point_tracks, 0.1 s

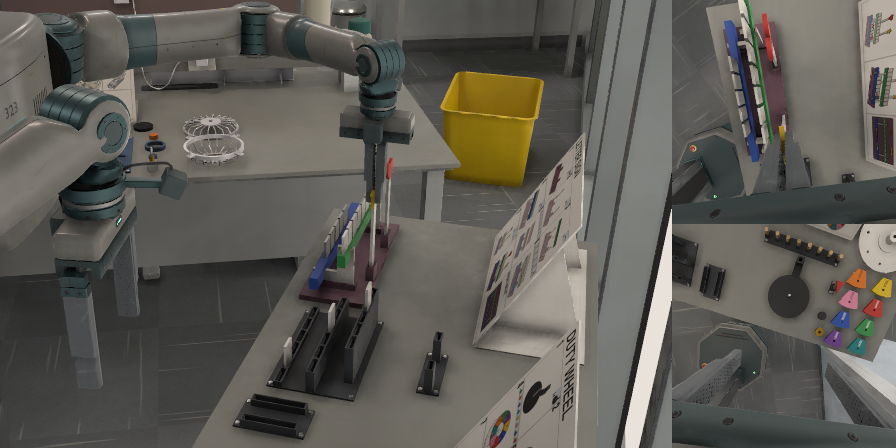R -255 130 1016, -2 89 46, -9 46 -88, 128. L 72 -55 1688, -2 88 47, 97 13 -21, 5. Base. Camera 921, 2 -89 -46
0: (98.3, 245.2, 0.960)
1: (128.4, 303.0, 1.081)
2: (87.2, 378.3, 0.950)
10: (375.7, 134.4, 1.632)
11: (379.8, 194.7, 1.685)
12: (366.9, 193.1, 1.691)
base: (0.000, 0.000, 0.000)

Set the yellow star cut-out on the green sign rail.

0: (98.7, 245.1, 0.960)
1: (128.7, 303.0, 1.081)
2: (87.5, 378.2, 0.950)
10: (375.3, 139.5, 1.637)
11: (378.2, 199.3, 1.691)
12: (367.8, 198.0, 1.695)
